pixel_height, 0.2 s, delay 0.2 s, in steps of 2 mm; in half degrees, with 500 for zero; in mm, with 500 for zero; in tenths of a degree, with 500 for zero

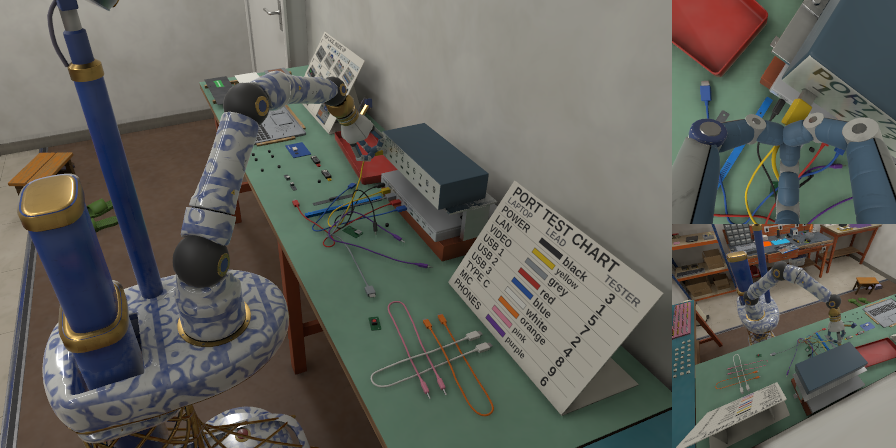R 83 746 1421, 43 87 25, 45 4 -89, 0, tips 0 -7 132, 7 3 130, -4 8 134. Base. Camera 1722, -2 57 82, 100 3 0

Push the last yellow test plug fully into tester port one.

R371153487500500500518t500519484i480489480m523480470 B501500499
